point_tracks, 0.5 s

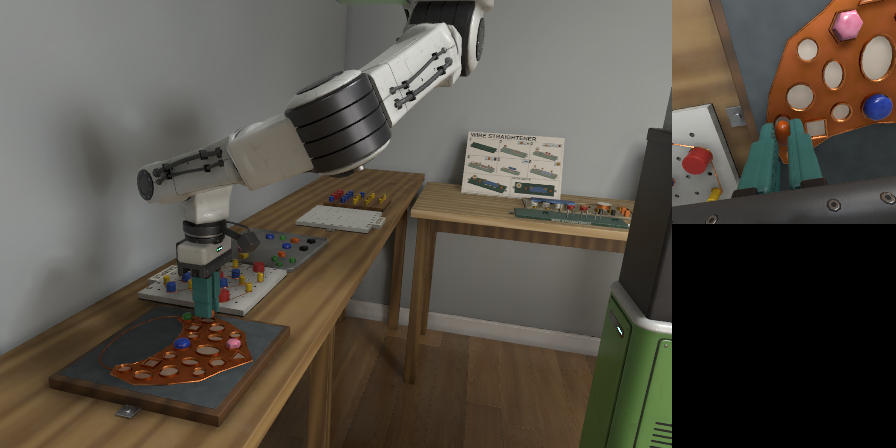R -220 141 878, -4 96 27, -26 25 -93, 14. Base. Camera 431, 5 -96 -27
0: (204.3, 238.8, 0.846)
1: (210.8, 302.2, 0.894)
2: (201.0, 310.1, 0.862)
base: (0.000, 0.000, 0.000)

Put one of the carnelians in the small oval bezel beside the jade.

0: (204.7, 244.3, 0.849)
1: (212.6, 306.0, 0.902)
2: (199.8, 316.5, 0.860)
